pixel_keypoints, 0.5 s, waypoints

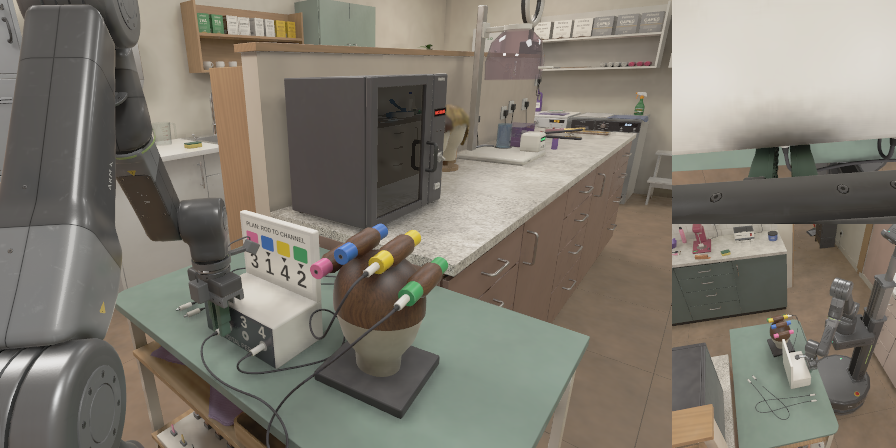R -224 202 821, 3 94 35, 76 20 -62, 10. Base. Camera 1327, -3 -94 -34

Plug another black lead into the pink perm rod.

R376570498378646505392659491 B500500500
